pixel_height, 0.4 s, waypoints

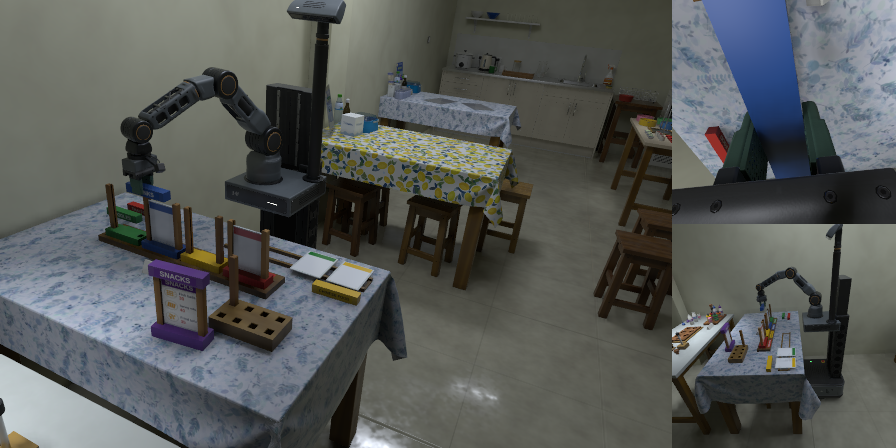R -571 587 1424, 0 100 1, -42 1 -91, 32. Base. Camera 839, 3 42 91, 100 -8 0

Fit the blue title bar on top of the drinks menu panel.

R145187251500500500468 B500500500
